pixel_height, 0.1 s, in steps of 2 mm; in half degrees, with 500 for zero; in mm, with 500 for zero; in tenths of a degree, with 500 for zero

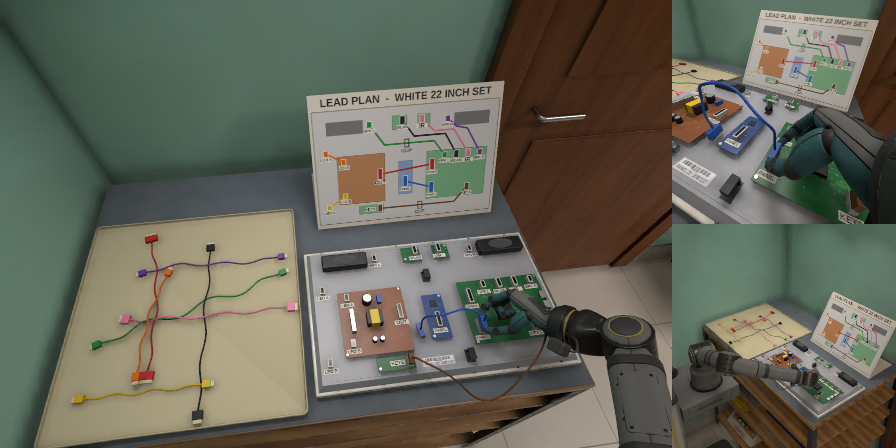R 279 694 286, -61 79 -6, -14 -3 99, 13, tips 14 21 104, 13 55 105, 5 38 52. Base. Camera 1601, 0 81 59, 100 0 0

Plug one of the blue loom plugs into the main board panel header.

R486320452502499500487t500512497i502488497m500500500 B500500500
